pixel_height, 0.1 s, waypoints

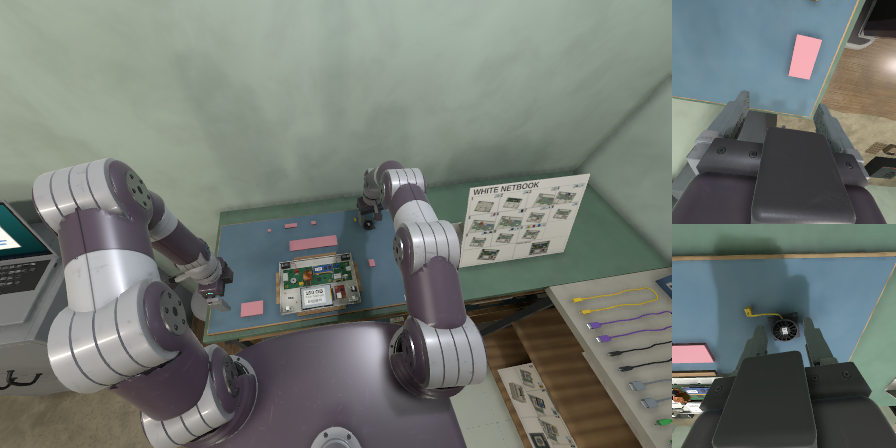R 129 806 595, 0 100 0, 95 0 32, 53. L -323 726 275, 0 100 0, 15 0 -99, 94. Base. Camera 851, 0 81 58, 100 0 0

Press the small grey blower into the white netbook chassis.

R367220033499498500500 L225290126500499501500 B500500499
